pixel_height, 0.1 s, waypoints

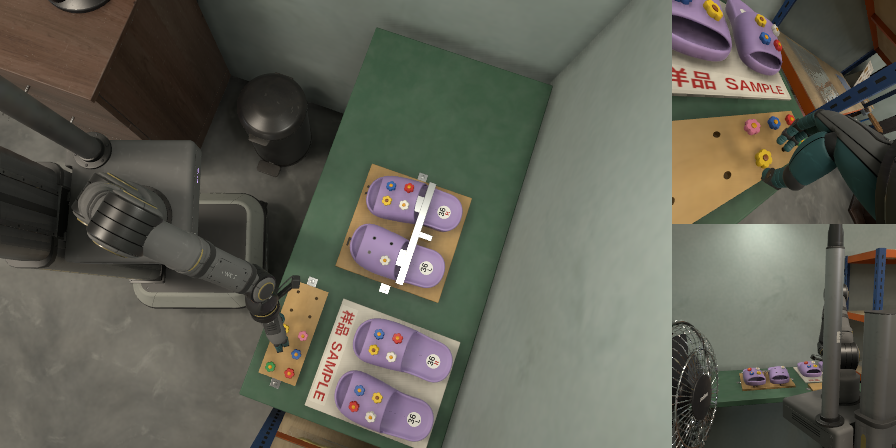R -127 1185 -67, 0 100 0, 19 0 -98, 35, tips 13 15 104, 18 63 105, 4 63 105. Base. Camera 1236, 0 99 15, 100 0 0

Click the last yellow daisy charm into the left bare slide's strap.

R283329031500500500499t500500500m499500500 B500500500
